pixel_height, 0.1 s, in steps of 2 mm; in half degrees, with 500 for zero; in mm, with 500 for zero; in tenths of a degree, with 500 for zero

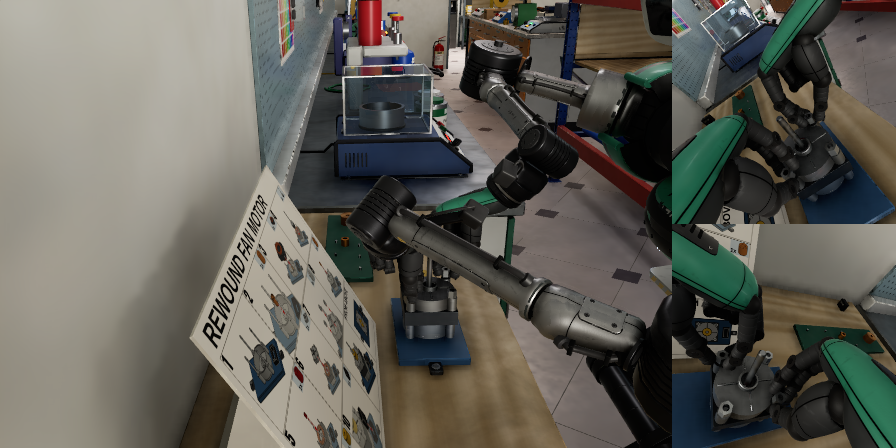R 156 409 788, -16 98 -14, -81 -4 59, 6, tips 14 35 124, 25 57 125, 6 56 124, -10 42 56, -22 41 51. L 94 410 728, 14 98 15, -9 17 -98, 7, tips 16 -36 124, 25 -57 126, 6 -58 125, -10 -42 56, -22 -42 51. Base. Camera 1363, -1 39 92, 100 3 0

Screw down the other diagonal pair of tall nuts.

R447267477508452507510t501495500i499506500m500507500r500498503l501499502 L411289476493451493510t500506500i500492500m500494500r500502503l500502502 B500500500
